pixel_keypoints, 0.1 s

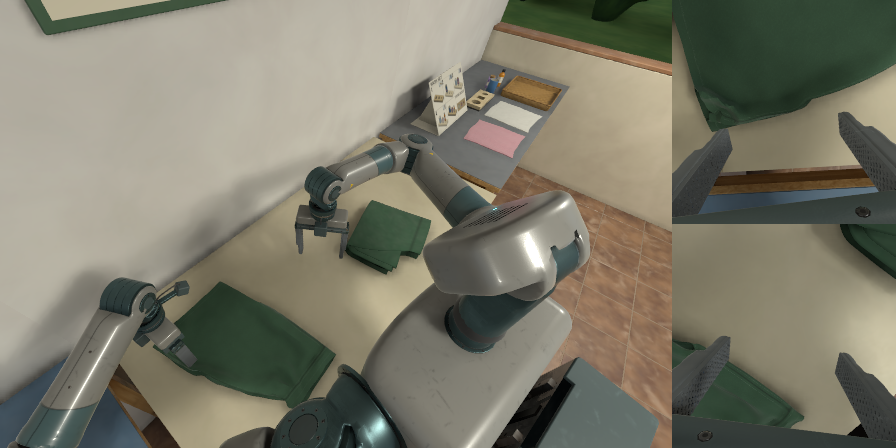R -44 80 894, -6 66 75, 99 11 -2, 109. L -408 309 763, -7 65 76, 82 47 -33, 110. Base. Camera 955, 5 -66 -75

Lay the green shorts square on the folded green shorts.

R485499500 L324654499358706497326660499 B500500500
